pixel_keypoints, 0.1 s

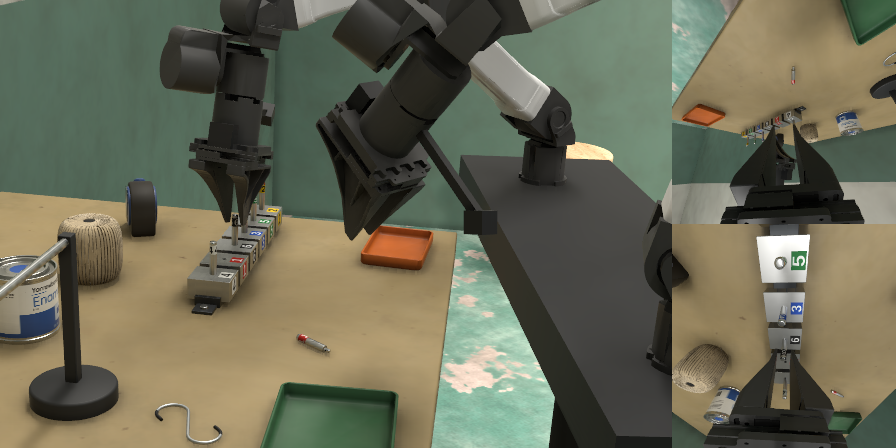R -123 -12 1234, -14 98 12, 96 17 -23, 18. L 27 3 998, -48 58 65, -69 20 -69, 24. Camera 461, 4 -95 -32

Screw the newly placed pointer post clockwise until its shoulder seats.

R405340500385485494413487506 L591389500
